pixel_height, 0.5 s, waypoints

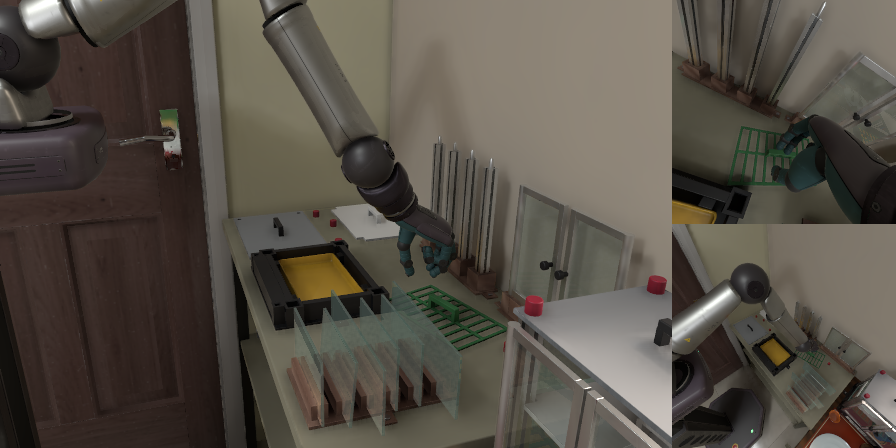R 143 418 897, -5 99 15, 98 2 20, 24, tips 15 27 124, 23 66 125, 6 66 125, -10 40 66, -22 39 59. Base. Camera 506, 0 35 94, 100 1 0

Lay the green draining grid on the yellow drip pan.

R442279069485461492499t500500500i500500500m500500500r500500500l500500500
